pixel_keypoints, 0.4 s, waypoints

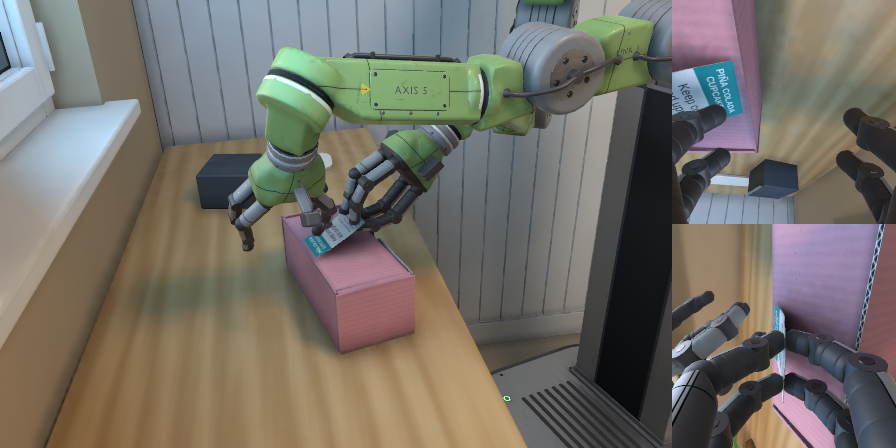R 28 -13 873, -72 69 3, 57 58 58, 0, tips 18 -5 146, 18 7 146, -18 5 146, -18 -7 146. L -78 2 847, -16 57 81, -92 20 -33, 84, tips 18 50 146, 18 -50 146, -18 -50 146, -18 50 146. Base. Camera 1326, -6 -88 -46

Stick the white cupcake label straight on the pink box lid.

R578399500514479500522491500t500506498i500493497m500494498r500506497 L456442516409532514482508515t500499500i500500500m500500500r500500500 B500500500
